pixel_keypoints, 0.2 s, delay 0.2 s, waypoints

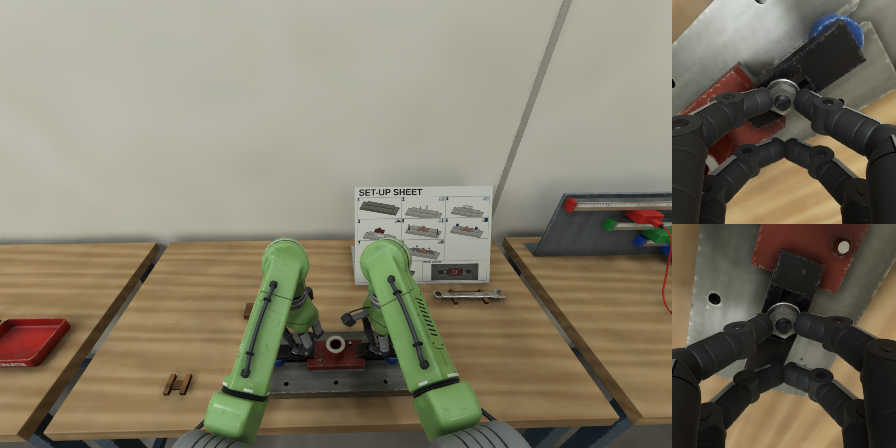R 104 266 688, 6 80 60, -38 -54 75, 11, tips 18 -13 147, 18 14 146, -18 5 143, -18 -6 143. L -78 264 691, 5 78 62, -79 -36 50, 11, tips 18 13 147, 18 -14 146, -18 -5 144, -18 6 144. Base. Camera 704, 0 -81 -58

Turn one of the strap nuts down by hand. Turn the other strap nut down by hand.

R546629490543688488546677475t500515493i500481492m500490495r500511495 L460629491468675483467687482t500491496i500514494m500505498r500496498 B500500500
